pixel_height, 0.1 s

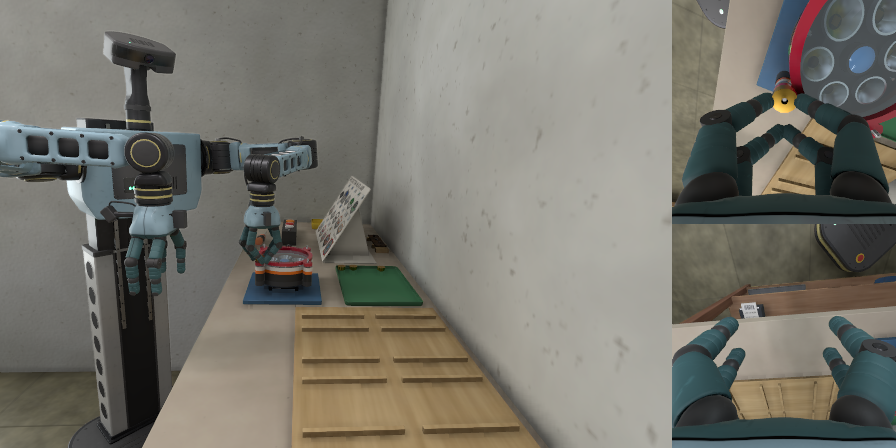R -307 260 633, 2 100 -1, -1 1 100, 87, tips 19 -52 131, 19 52 131, -19 52 131, -19 -52 131. L -170 300 886, 0 100 0, 88 0 48, 17, tips 18 17 129, 19 -16 131, -19 -5 129, -19 4 129. Base. Camera 422, 1 23 97, 100 -5 0

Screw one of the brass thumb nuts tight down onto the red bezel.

R159275162500500500501t500500500i500500500m500500500r500500500 L256256122500575500485t500470483i500544466m500538465r500462465
